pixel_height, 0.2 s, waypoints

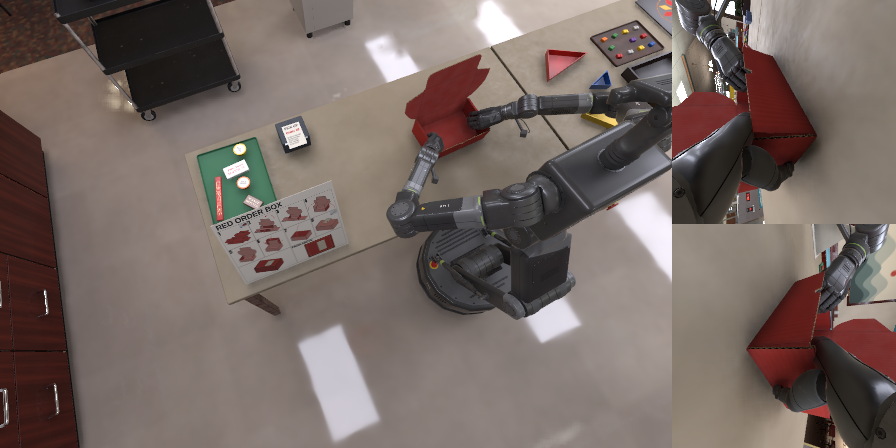R 554 1285 940, -29 79 55, -89 -1 -45, 5, tips 15 36 124, 20 56 124, 4 57 124, -12 58 121, -27 59 109. L 337 1286 823, -29 77 56, -89 1 -47, 5, tips 14 -36 123, 21 -55 124, 4 -57 124, -12 -58 121, -27 -58 109. Base. Camera 1309, -3 94 35, 100 3 0

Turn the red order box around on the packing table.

R472125002504498501495t501514495i500497499m500499500r499499499l500500500 L423149003501500502495t503486496i500506498m500502499r499501499l500500500 B500500500
